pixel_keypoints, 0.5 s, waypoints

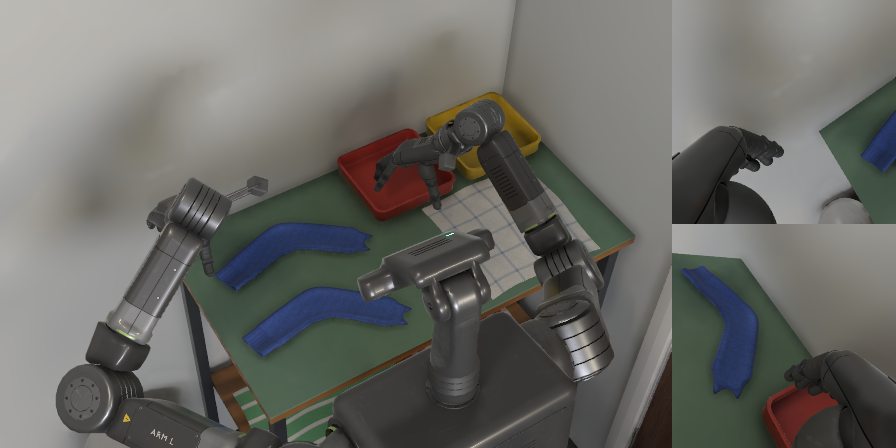R 135 -56 1997, -7 74 66, -91 -32 27, 96, tips 15 -12 123, 21 106 124, 4 106 125, -13 107 122, -28 104 102. L -231 33 1713, 1 66 76, 51 64 -57, 96, tips 15 12 123, 21 -106 124, 4 -106 125, -13 -107 122, -28 -104 102. Base. Camera 1588, -1 -65 -76

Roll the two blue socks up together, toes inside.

R513391475544463487481456476 L347454499373565500341495500 B500500500
